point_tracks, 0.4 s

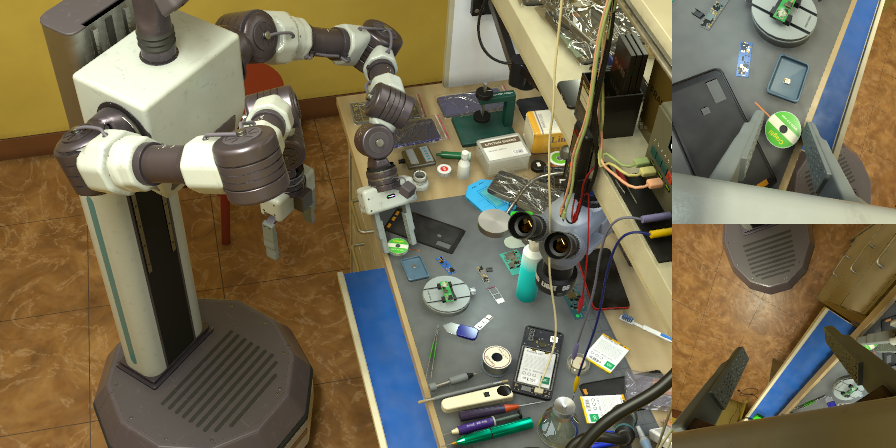R -86 19 1865, 2 70 72, 57 -60 57, 104. L 130 48 2026, 23 95 22, -93 29 -24, 50. Camera 1499, -2 -70 -72
0: (286.5, 187.1, 1.779)
1: (270.1, 253.0, 1.830)
2: (308.8, 213.5, 1.900)
10: (385.1, 190.5, 2.000)
11: (382.6, 251.1, 2.018)
12: (413.5, 241.2, 2.035)

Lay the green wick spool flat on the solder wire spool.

0: (286.5, 187.1, 1.779)
1: (270.1, 253.0, 1.830)
2: (308.9, 213.4, 1.900)
10: (384.6, 190.7, 2.000)
11: (384.6, 250.4, 2.019)
12: (410.6, 242.1, 2.034)
